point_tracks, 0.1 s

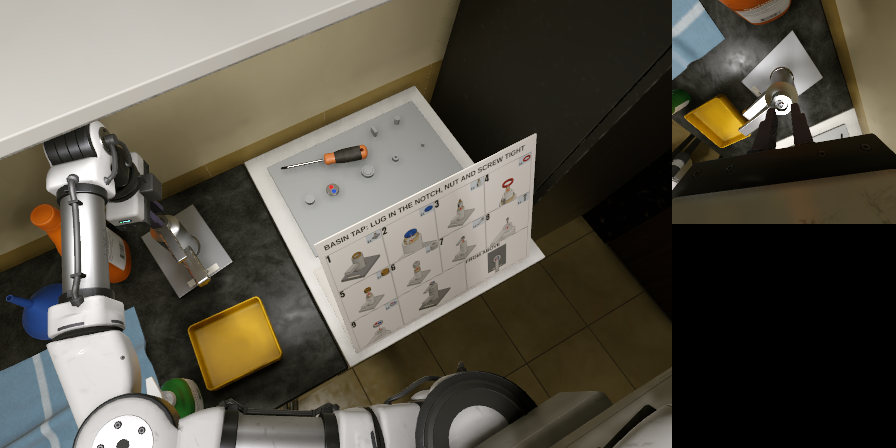R -320 -15 753, 4 37 93, -18 -91 37, 20. Base. Camera 871, -1 -38 -92
0: (120.0, 183.2, 0.642)
1: (154.5, 224.6, 0.746)
2: (154.0, 204.3, 0.760)
base: (0.000, 0.000, 0.000)

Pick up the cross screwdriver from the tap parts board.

0: (142.7, 166.5, 0.639)
1: (174.4, 217.2, 0.738)
2: (172.9, 183.9, 0.762)
